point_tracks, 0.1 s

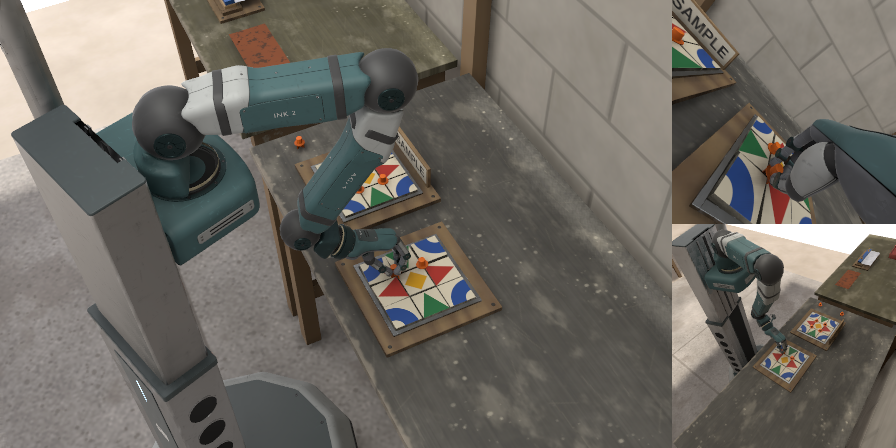R 113 88 1633, 38 66 65, 90 -43 -9, 3, tips 14 38 123, 26 58 127, 6 52 124. Base. Camera 1340, -7 -66 -75
0: (370.3, 227.7, 1.555)
1: (386.6, 269.6, 1.634)
2: (396.8, 264.7, 1.632)
3: (0.014, 0.038, 0.123)
4: (0.026, 0.058, 0.127)
5: (0.006, 0.052, 0.124)
base: (0.000, 0.000, 0.000)

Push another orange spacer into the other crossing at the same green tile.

0: (371.8, 228.7, 1.555)
1: (388.3, 270.3, 1.634)
2: (397.4, 266.0, 1.632)
3: (0.016, 0.045, 0.121)
4: (0.023, 0.049, 0.124)
5: (0.006, 0.051, 0.123)
